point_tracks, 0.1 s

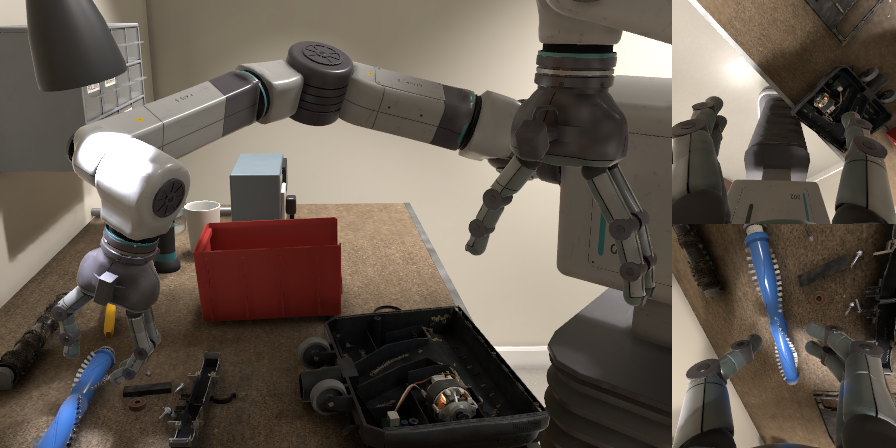R -286 161 780, -35 87 35, 93 37 -1, 48, tips 0 -33 145, 12 32 146, -12 32 146. L 189 31 564, 0 95 31, -74 -21 64, 126, tips 0 75 145, 12 -74 147, -12 -74 147. Camera 486, 0 -95 -31
0: (120.5, 272.2, 0.738)
1: (71.6, 345.7, 0.780)
2: (123.5, 366.9, 0.779)
3: (0.000, -0.033, 0.145)
4: (0.012, 0.032, 0.146)
5: (-0.012, 0.032, 0.146)
10: (567.5, 121.3, 0.527)
11: (478.0, 239.4, 0.611)
12: (638.3, 281.6, 0.517)
13: (0.000, 0.075, 0.145)
14: (0.012, -0.074, 0.147)
15: (-0.012, -0.074, 0.147)

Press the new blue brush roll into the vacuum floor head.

0: (111.9, 274.3, 0.748)
1: (59.8, 351.4, 0.780)
2: (114.8, 368.7, 0.787)
10: (567.4, 121.4, 0.526)
11: (477.8, 239.7, 0.610)
12: (638.5, 281.8, 0.516)
